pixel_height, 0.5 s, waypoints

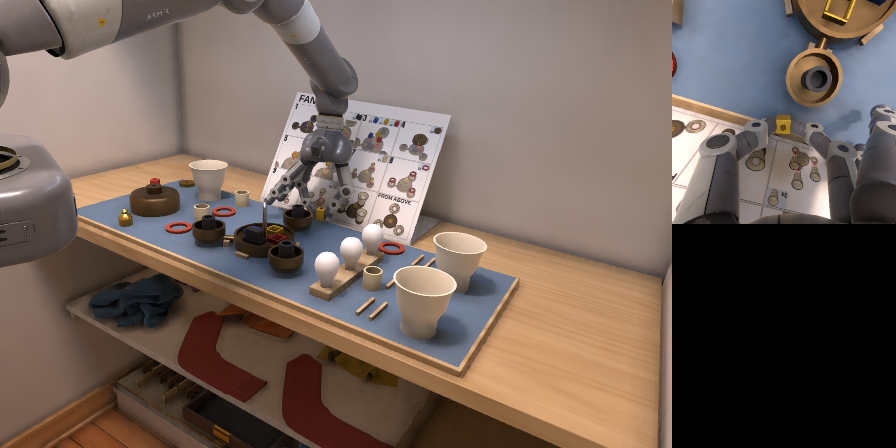R -10 391 1057, -5 99 -15, -96 0 29, 14, tips 0 -21 175, 30 115 165, 0 16 176, -30 112 167. Base. Camera 440, 2 38 93, 100 -6 0

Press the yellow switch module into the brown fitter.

R301188109500515501486t500516494i500488508m500474488r500488507
